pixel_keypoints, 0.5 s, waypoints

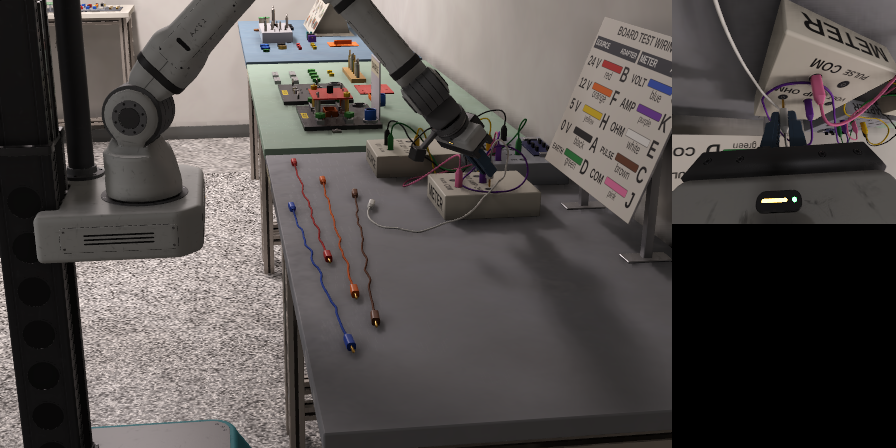R 289 -108 1876, 58 59 57, -52 -26 81, 11. Base. Camera 590, -1 -95 -32

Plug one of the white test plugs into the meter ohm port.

R616358501651419503645416498 B500500500
